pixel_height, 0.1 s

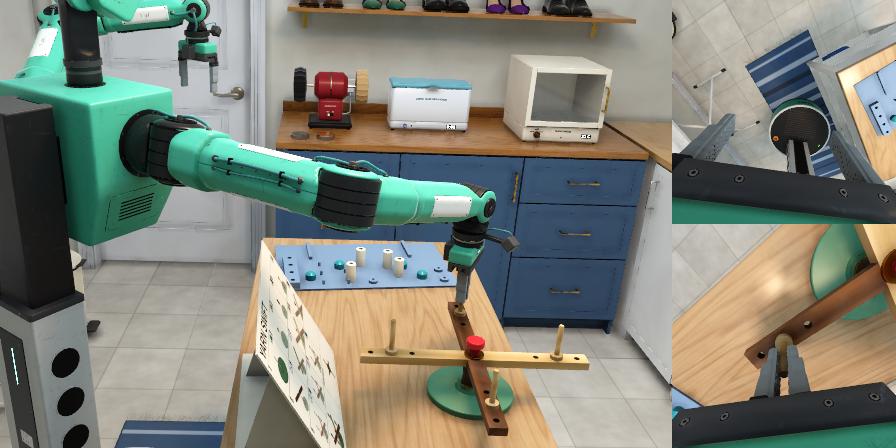R 292 682 1332, 0 100 0, -42 0 -91, 9. L -378 387 2016, 0 100 0, 80 0 -60, 110. Base. Camera 818, 1 37 93, 100 -4 0

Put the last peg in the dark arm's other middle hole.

R461295137499500501514 L198084431 B500500500
